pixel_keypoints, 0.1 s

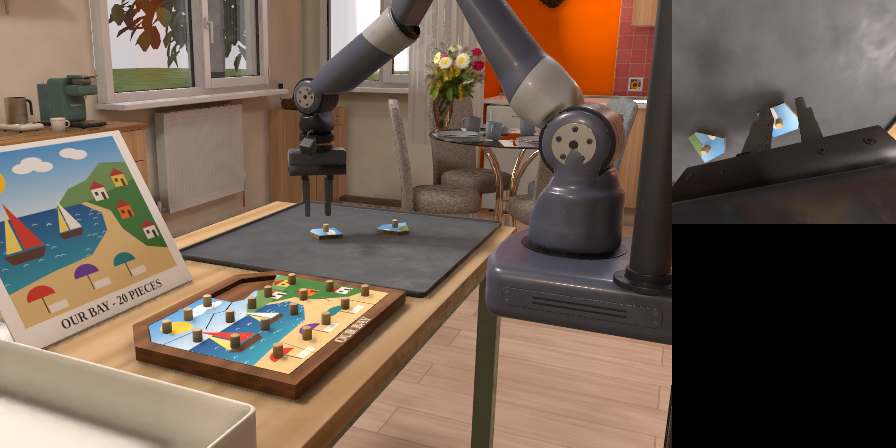R -37 -29 1368, 1 97 24, -99 4 -13, 30. Base. Camera 376, 0 -97 -24

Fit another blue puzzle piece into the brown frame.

R487391529500477526475477531 B500500500
